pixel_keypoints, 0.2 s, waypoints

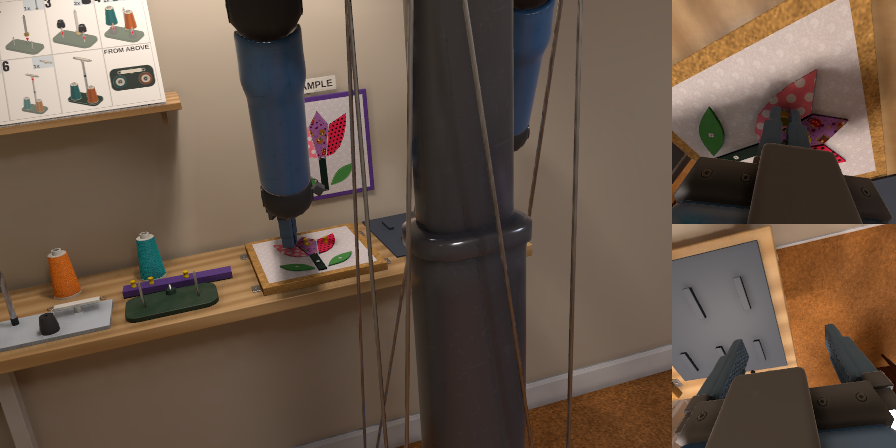R 385 -155 1662, 10 93 35, 96 -19 21, 94. L -113 42 1550, 10 93 35, 32 -36 87, 10. Base. Camera 614, -10 -93 -35

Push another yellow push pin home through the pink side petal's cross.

R643343500 L447461503456528500452533505 B500500500
